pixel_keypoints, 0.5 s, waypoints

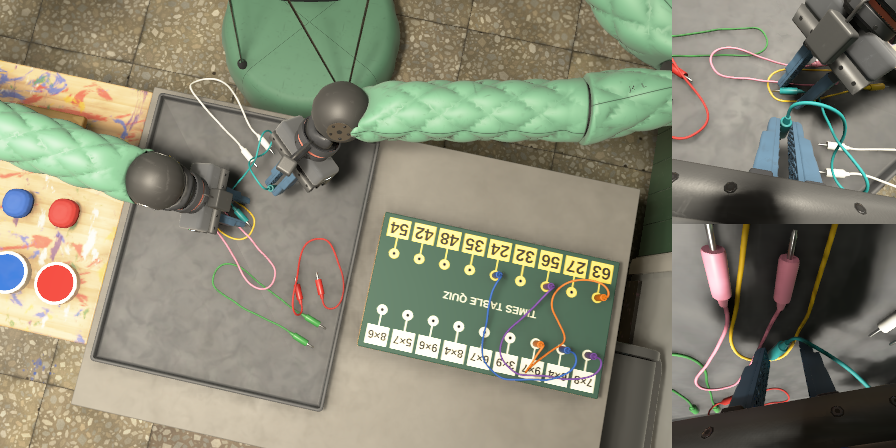R -174 -23 1125, 48 20 85, 18 -98 13, 32. L -101 -68 1062, -53 46 71, -57 -81 11, 10. Base. Camera 1137, 0 -13 -99

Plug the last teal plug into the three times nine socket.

R358455500401487502404471498 L475381500437433500443447501 B500500500
